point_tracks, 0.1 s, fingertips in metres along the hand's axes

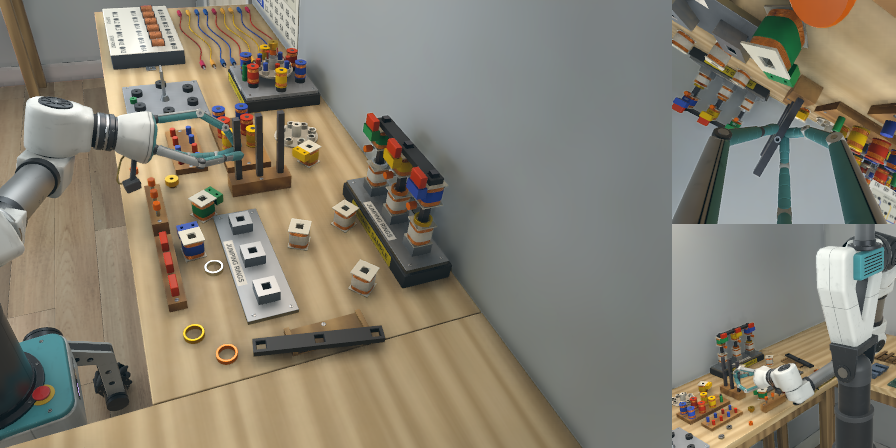R -182 -133 963, 86 6 50, -36 -63 69, 7, tips 0 -15 199, 3 5 199, -7 5 198. Base. Camera 630, 8 -76 -65
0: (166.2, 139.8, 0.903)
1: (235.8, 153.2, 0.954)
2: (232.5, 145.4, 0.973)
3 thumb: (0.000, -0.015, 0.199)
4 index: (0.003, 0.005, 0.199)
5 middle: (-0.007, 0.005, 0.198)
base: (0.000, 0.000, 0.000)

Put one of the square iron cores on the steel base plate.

0: (166.2, 139.6, 0.903)
1: (235.4, 152.0, 0.956)
2: (232.9, 146.2, 0.970)
3 thumb: (0.000, -0.004, 0.196)
4 index: (-0.006, -0.005, 0.194)
5 middle: (-0.001, 0.000, 0.195)
